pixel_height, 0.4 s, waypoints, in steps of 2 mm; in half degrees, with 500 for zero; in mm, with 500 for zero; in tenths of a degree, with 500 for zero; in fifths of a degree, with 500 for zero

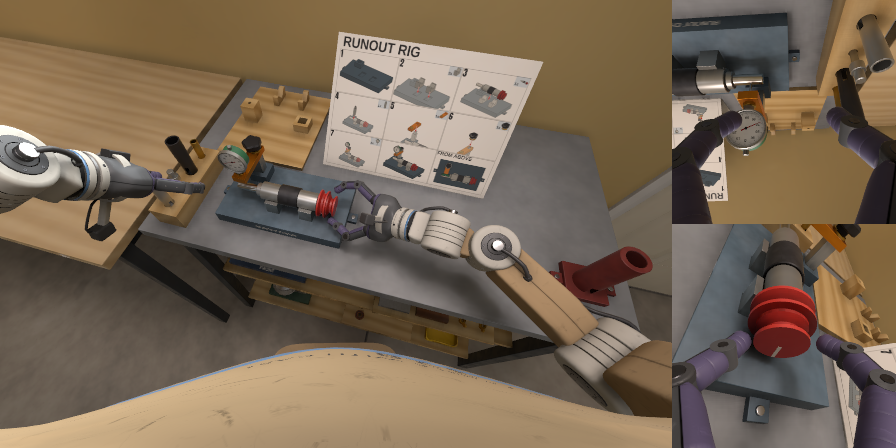R 3 509 348, -78 37 51, 22 -60 77, 53, tips 0 -35 146, 0 35 147. L -282 391 320, 16 79 59, -96 -1 27, 69, tips 0 43 146, 0 -43 147. Base. Head -1 59. Camera 1402, 0 86 51, 100 0 0

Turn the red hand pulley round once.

R348207454500500500515t500492500i500508500 L175180505499500500501t500501500i500500500 B500500500 E505498
